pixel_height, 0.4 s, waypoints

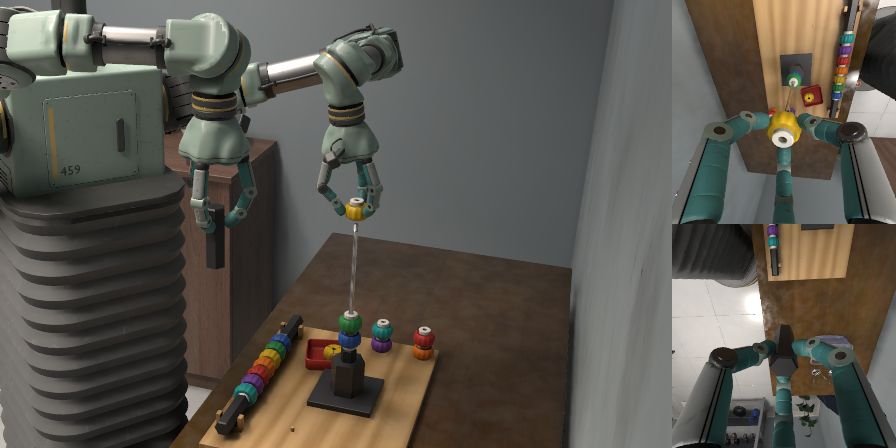R -150 461 1130, 0 100 0, 67 0 -75, 21, tips 0 -19 147, 17 9 146, -15 9 147. L 58 529 1387, 15 99 3, -97 15 -19, 38, tips 0 26 147, 23 -14 147, -24 -14 146. Base. Camera 925, 2 38 93, 100 -5 0

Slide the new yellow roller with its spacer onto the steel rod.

R213217464500500500485t500509496i490495495m510492494 L349276260507501465485t500497499i495503498m503503499 B500500500
